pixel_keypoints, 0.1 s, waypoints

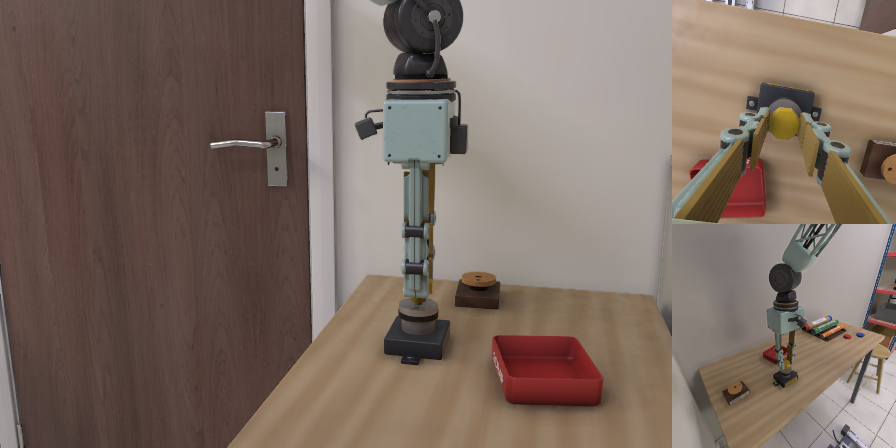R 115 69 946, 2 97 23, 25 -23 94, 39. Camera 391, -1 -97 -23

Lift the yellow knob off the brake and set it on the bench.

R582446499588582504575566495
